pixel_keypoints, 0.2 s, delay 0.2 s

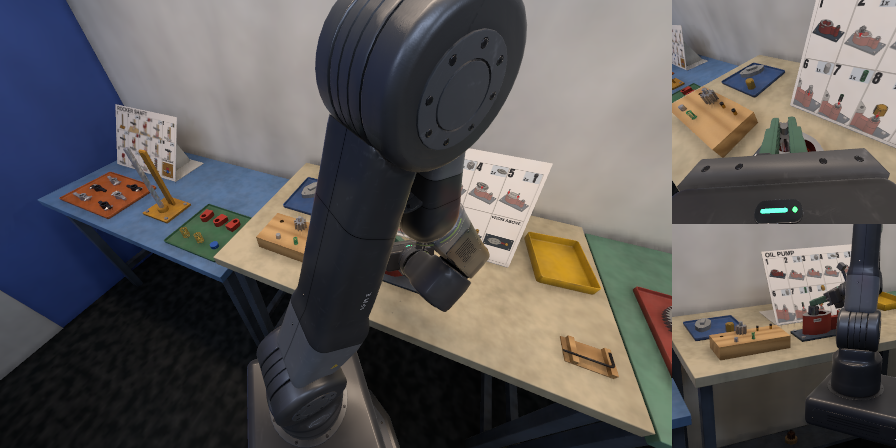R 138 38 668, -20 -31 93, 98 -15 16, 12. Camera 1477, 0 -72 -69

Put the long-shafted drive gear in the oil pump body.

R573554512548526512555524509
